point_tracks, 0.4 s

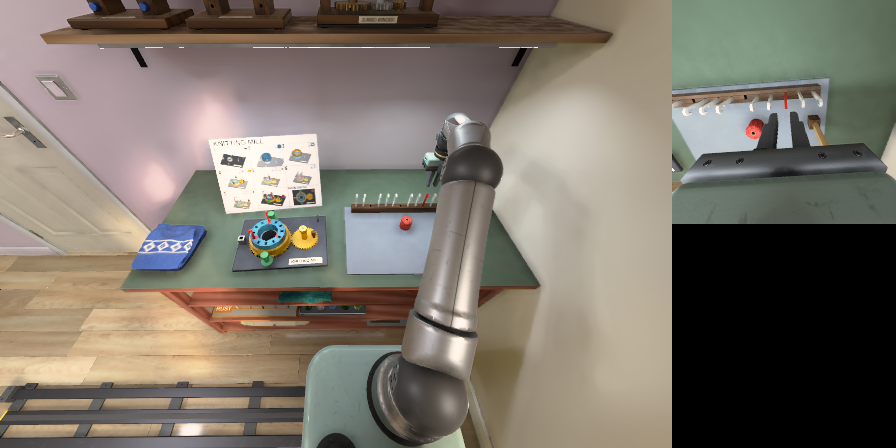R 369 -157 862, 0 64 77, 100 -1 1, 17. Base. Head 0 50. Camera 724, 0 -64 -77
0: (442.4, 154.9, 0.770)
1: (426.1, 182.2, 0.862)
2: (435.7, 182.1, 0.863)
base: (0.000, 0.000, 0.000)
head: (0.002, 0.873)

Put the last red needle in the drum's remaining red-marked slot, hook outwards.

0: (441.5, 159.4, 0.786)
1: (425.6, 185.7, 0.878)
2: (435.0, 185.7, 0.878)
